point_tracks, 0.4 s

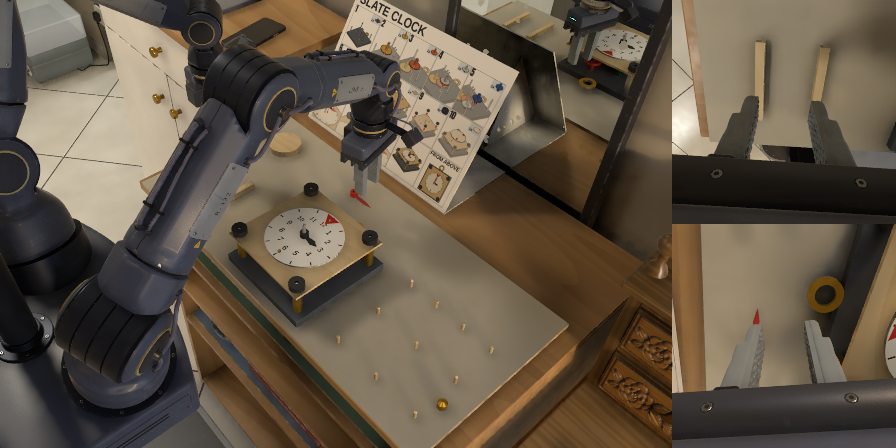R 57 -78 1209, -1 71 71, -58 57 -58, 32. L -223 -180 1255, 0 70 72, 65 55 -53, 40. Base. Camera 914, 1 -70 -71
0: (369.2, 127.6, 1.124)
1: (373.8, 173.0, 1.224)
2: (358.2, 188.2, 1.194)
10: (209.4, 74.2, 1.169)
11: (226.7, 135.8, 1.239)
12: (209.4, 121.1, 1.271)
base: (0.000, 0.000, 0.000)

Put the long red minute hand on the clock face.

0: (357.6, 123.7, 1.198)
1: (365.3, 168.1, 1.295)
2: (345.0, 179.1, 1.271)
10: (209.0, 73.2, 1.172)
11: (226.3, 134.9, 1.241)
12: (208.8, 120.4, 1.273)
